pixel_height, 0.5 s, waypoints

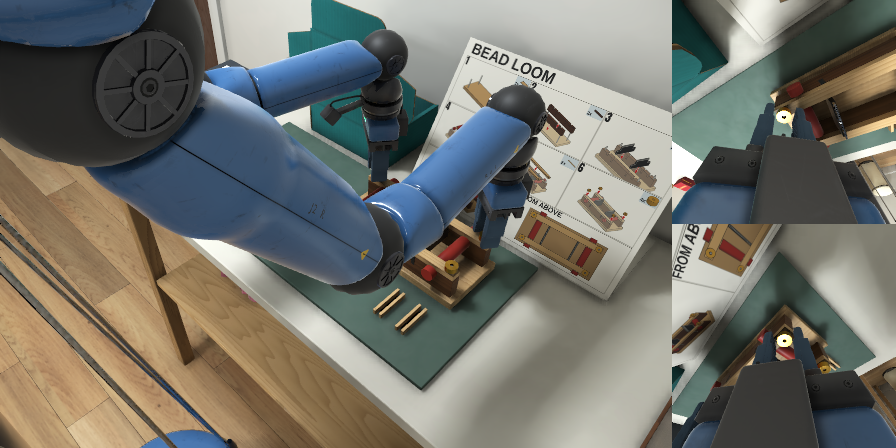R 235 639 639, 0 100 0, 13 0 -99, 28. L 69 639 807, 0 100 1, 10 1 -100, 28. Base. Camera 734, -1 69 72, 100 1 0

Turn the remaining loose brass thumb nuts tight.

R485232095500375500500 L377168095499387500500 B500500500
